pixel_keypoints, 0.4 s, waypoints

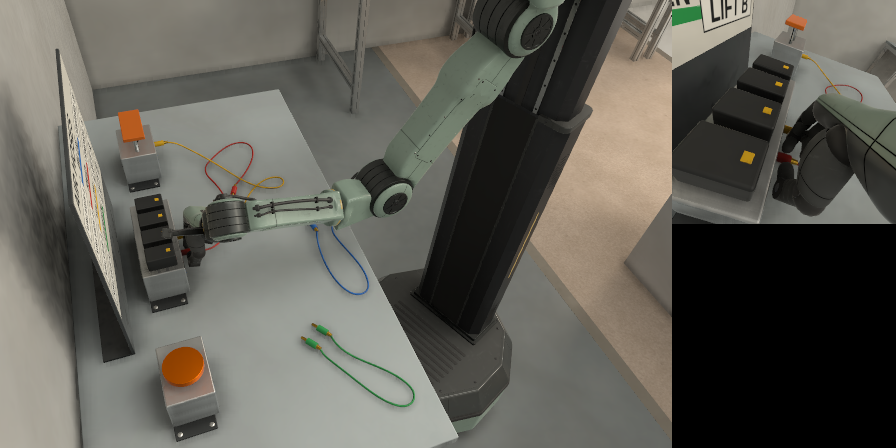R -325 64 1240, -35 70 63, -25 -71 66, 6, tips 18 38 128, 24 72 131, 8 54 77, -14 52 68. Base. Camera 1013, 5 -67 -74

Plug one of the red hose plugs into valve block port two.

R363484500353550498352533502t504495500i499509498m500498511r500496512
